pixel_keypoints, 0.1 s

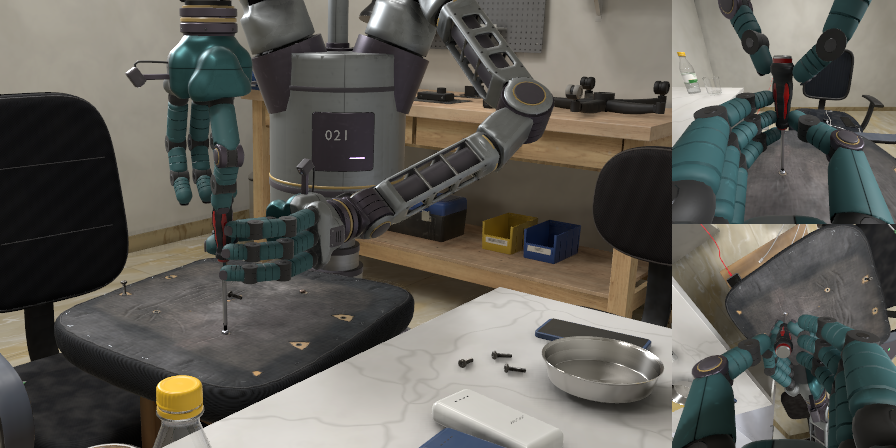R -189 -53 1247, -1 97 24, -43 -22 88, 46, tips 0 -38 232, 37 35 235, 0 36 235, -37 36 234. L -172 37 1286, -67 16 -72, -74 -18 65, 15, tips 0 20 230, 37 -28 234, 0 -23 236, -37 -16 235. Camera 461, 1 -97 -25

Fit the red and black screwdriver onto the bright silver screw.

R375329497384451500372441495t500504500i500496500m500496500r500497500 L445517501388535497397539505t500476489i500513495m500517493r500514494
